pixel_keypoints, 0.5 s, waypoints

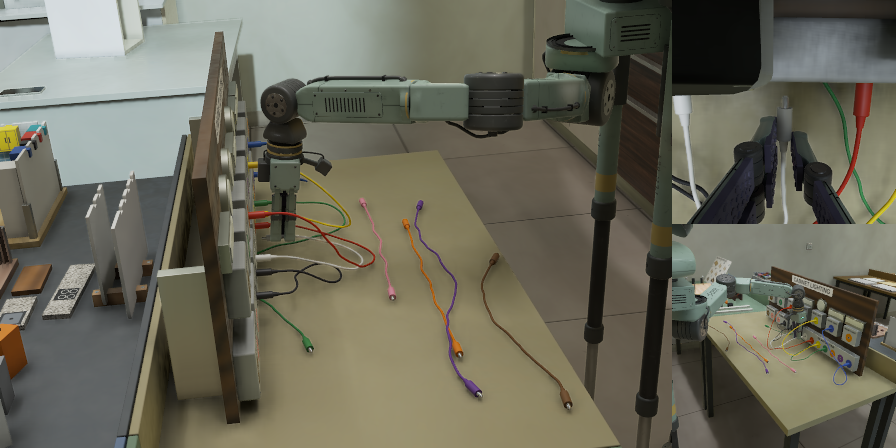R -99 11 1611, -5 92 40, -10 -40 91, 11. Base. Camera 723, -7 -91 -41

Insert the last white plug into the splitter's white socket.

R442417499440511502440505496
